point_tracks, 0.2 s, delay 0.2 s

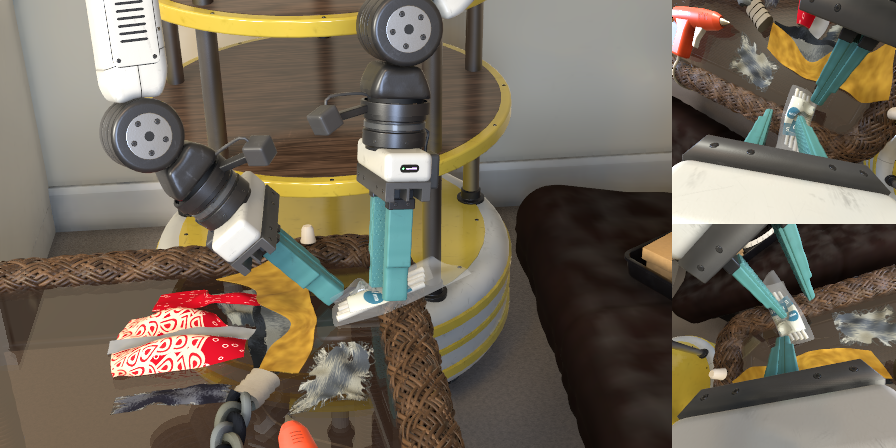R -8 69 1201, 71 61 37, 1 51 -86, 0. L 54 60 1163, -3 97 22, -24 -22 95, 40. Camera 681, -4 -86 -50
0: (245.4, 219.8, 1.157)
1: (327.6, 282.5, 1.210)
2: (327.7, 293.0, 1.192)
10: (391.8, 167.0, 1.136)
11: (379.2, 273.2, 1.191)
12: (395.3, 288.9, 1.135)

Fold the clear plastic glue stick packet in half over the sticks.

0: (243.7, 217.6, 1.155)
1: (325.3, 281.3, 1.208)
2: (325.3, 291.7, 1.191)
10: (392.0, 168.7, 1.139)
11: (380.1, 274.8, 1.194)
12: (396.1, 290.4, 1.137)
